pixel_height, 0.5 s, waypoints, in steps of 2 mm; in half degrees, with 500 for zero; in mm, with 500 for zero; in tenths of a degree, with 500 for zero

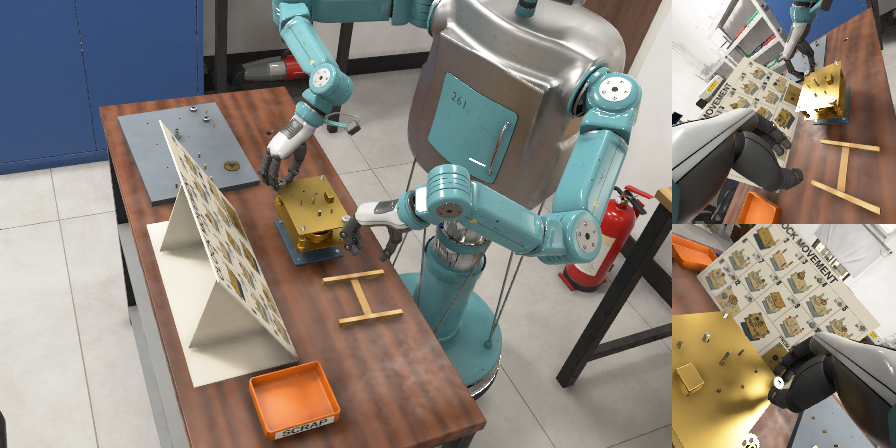R 0 921 1107, -4 100 -3, -78 -5 -62, 21, tips 15 29 124, 24 65 126, 6 64 125. L 168 861 864, 0 100 0, 92 0 -39, 33, tips 16 -23 124, 21 -71 126, 4 -71 126. Base. Camera 1892, 8 68 73, 99 -12 0

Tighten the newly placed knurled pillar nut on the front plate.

R280179485500401499501t500500500i500500499m500501500 L369249515500500500501t500501500i500500500m500500500
